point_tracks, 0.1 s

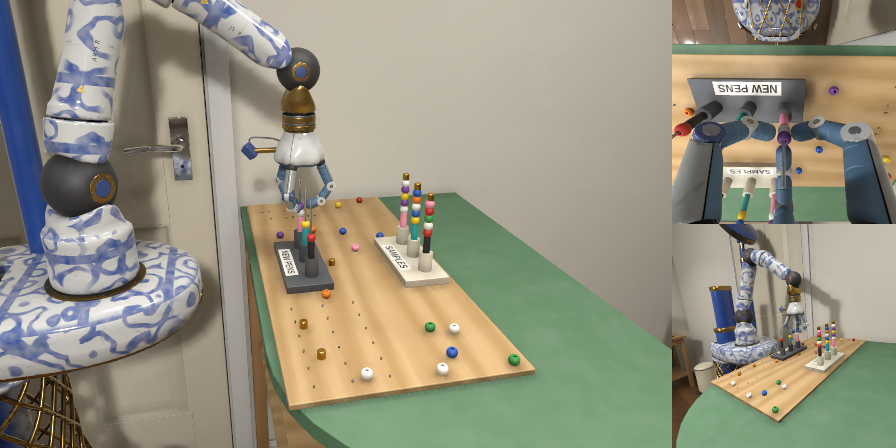R -67 -29 996, -1 93 37, 29 -35 89, 20, tips 0 -19 133, 15 9 132, -16 9 132. Base. Camera 446, 1 -93 -37
0: (298.2, 144.9, 0.952)
1: (295.3, 211.3, 0.978)
2: (302.7, 204.4, 1.014)
3: (0.000, -0.019, 0.133)
4: (0.015, 0.009, 0.132)
5: (-0.016, 0.009, 0.132)
base: (0.000, 0.000, 0.000)

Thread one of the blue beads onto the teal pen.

0: (298.2, 128.2, 0.941)
1: (294.5, 196.6, 0.963)
2: (303.7, 188.7, 1.007)
3: (0.000, -0.023, 0.132)
4: (0.020, 0.011, 0.132)
5: (-0.019, 0.011, 0.132)
